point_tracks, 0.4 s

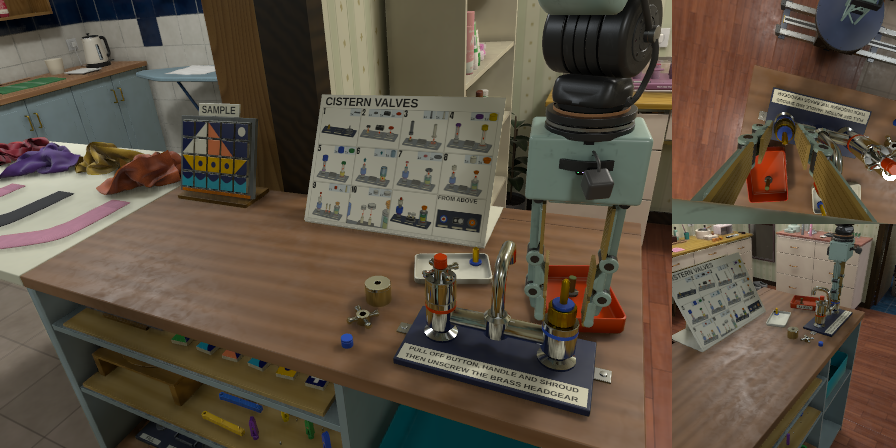R 304 103 666, 10 88 46, -92 -9 37, 45. Camera 1399, -10 -88 -46
0: (574.4, 220.8, 0.611)
1: (590.9, 304.3, 0.654)
2: (537.5, 297.2, 0.678)

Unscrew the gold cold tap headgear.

0: (574.1, 220.8, 0.611)
1: (585.0, 313.0, 0.639)
2: (543.6, 289.4, 0.691)
